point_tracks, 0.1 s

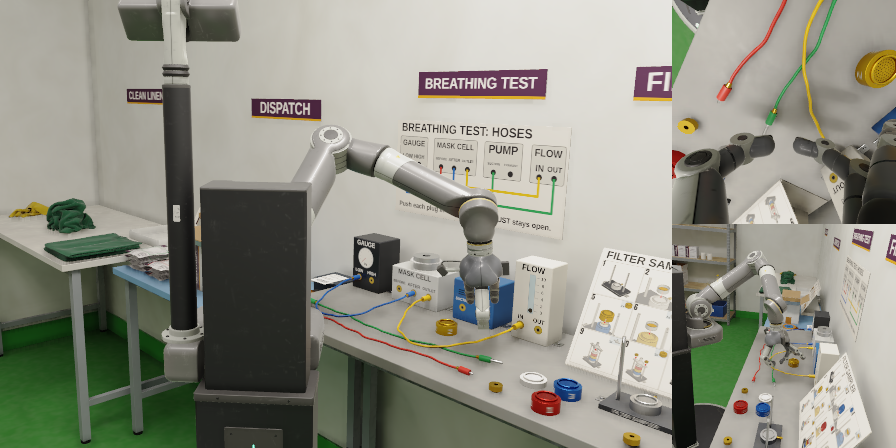R 354 237 1536, 10 97 24, 20 -25 95, 21, tips 0 -23 158, 30 124 158, 0 21 160, -30 124 157. Base. Camera 616, 1 -98 -19
0: (480.1, 274.3, 1.507)
1: (482.4, 325.0, 1.516)
2: (482.2, 318.2, 1.555)
3: (0.000, -0.023, 0.158)
4: (0.030, 0.124, 0.158)
5: (0.000, 0.021, 0.160)
6: (-0.030, 0.124, 0.157)
base: (0.000, 0.000, 0.000)

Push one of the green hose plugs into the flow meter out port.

0: (478.9, 277.1, 1.505)
1: (479.4, 328.2, 1.512)
2: (482.0, 321.7, 1.550)
4: (0.030, 0.124, 0.157)
6: (-0.030, 0.125, 0.157)
